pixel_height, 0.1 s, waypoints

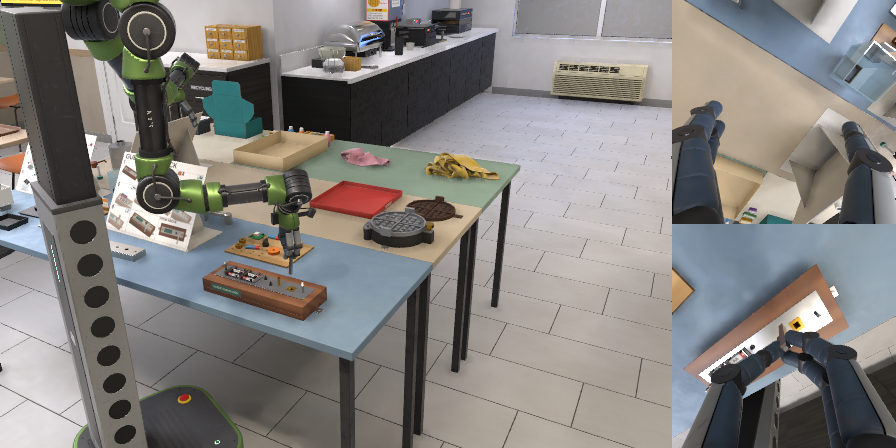R -148 751 1513, -1 100 1, 49 1 -87, 0, tips 0 -8 145, 12 9 147, -12 3 144. L -645 567 2328, 0 100 0, -100 0 9, 126, tips 0 75 145, 12 -74 147, -12 -74 147. Base. Camera 902, -1 40 92, 100 2 0

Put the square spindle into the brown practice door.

R287260140499499499500t500506497i500492497m500499500 L176122335500500500500 B500500500
